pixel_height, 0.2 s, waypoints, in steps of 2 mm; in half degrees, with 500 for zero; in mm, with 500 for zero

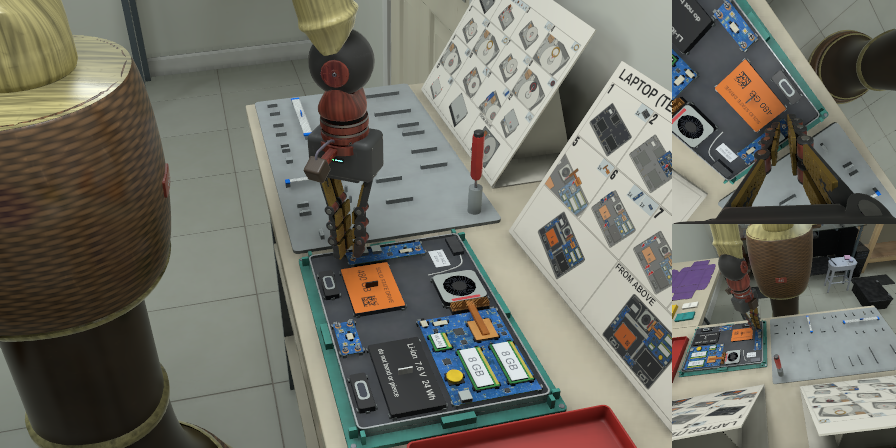R -8 634 885, 1 100 1, -91 0 42, 12. Camera 1539, -3 56 83, 100 5 0

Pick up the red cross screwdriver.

R354213475500507500520
